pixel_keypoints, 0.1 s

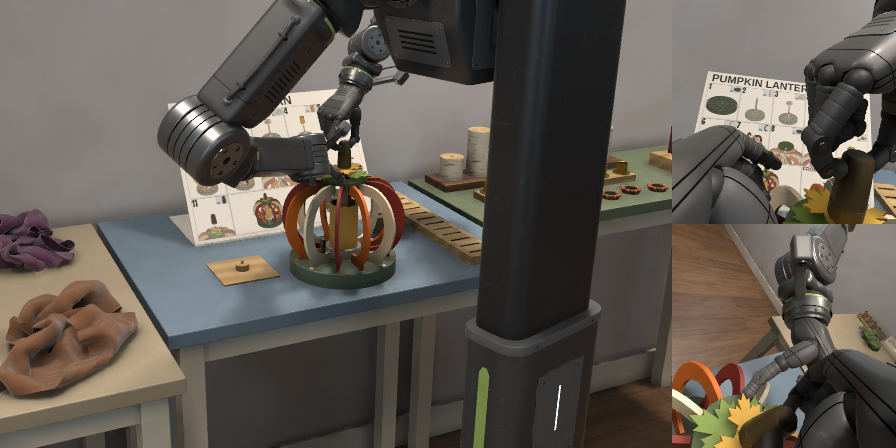R 13 -137 1626, -1 94 35, -61 27 -75, 9, tips 18 24 91, 14 54 92, 5 38 52, -8 35 47, -18 34 43. L -24 -102 1622, 46 34 82, 68 45 -58, 55, tips 14 6 103, 13 -86 105, 5 -36 62, -8 -33 56, -18 -33 50. Base. Camera 1472, 1 -94 -35

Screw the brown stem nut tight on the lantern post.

R507294501509389499503391502t499522486i506476483m500500500r500500500l500501500 L453375501499428502474404500t499497501i500500500m500499500r500500500l500500500 B500500500
